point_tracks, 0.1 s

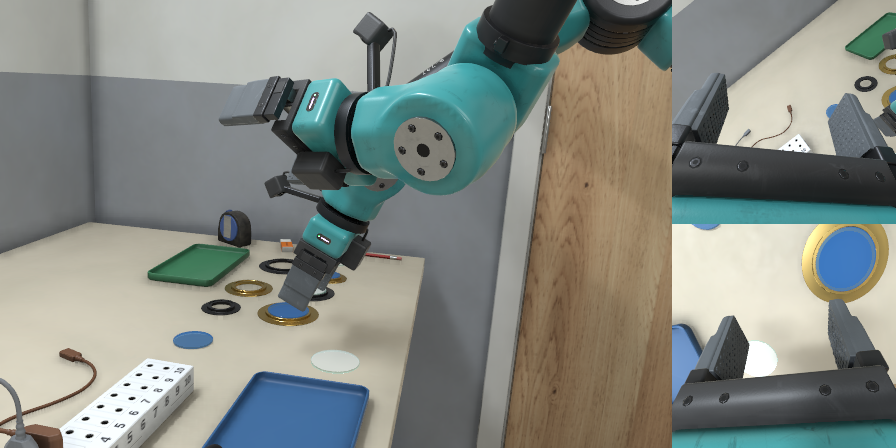R -39 81 792, -44 84 31, 27 -20 94, 74. L -61 -83 582, -78 -6 62, 53 46 71, 94. Camera 333, 6 -97 -23
0: (345.7, 206.9, 0.754)
1: (292.8, 296.1, 0.747)
2: (316.0, 274.6, 0.836)
10: (373.9, 132.4, 0.507)
11: (305.5, 167.8, 0.623)
12: (233.4, 101.5, 0.542)

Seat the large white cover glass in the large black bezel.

0: (366.2, 218.3, 0.727)
1: (308.4, 309.5, 0.713)
2: (322.0, 284.6, 0.804)
10: (374.1, 132.3, 0.507)
11: (305.7, 167.7, 0.623)
12: (233.5, 101.4, 0.542)
